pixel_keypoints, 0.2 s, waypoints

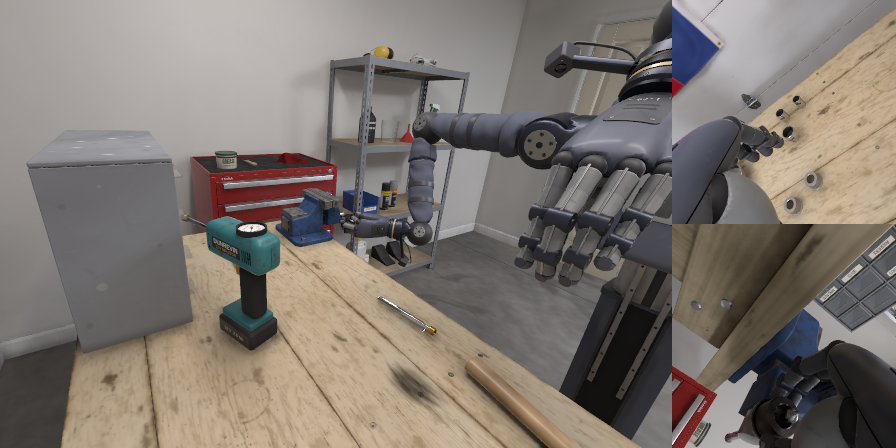R 44 -7 985, -55 -33 77, -83 16 -53, 27, tips 15 24 124, 24 66 125, 6 67 125, -10 43 56, -22 42 51. L 212 19 287, -6 93 36, 83 -15 53, 96, tips 15 12 123, 21 -106 124, 4 -106 125, -13 -107 122, -28 -104 102. Camera 387, 6 -93 -36

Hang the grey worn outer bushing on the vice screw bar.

R537515499520493502506498497t500497500i500502500m500502500r500500500l501499501 L774324500
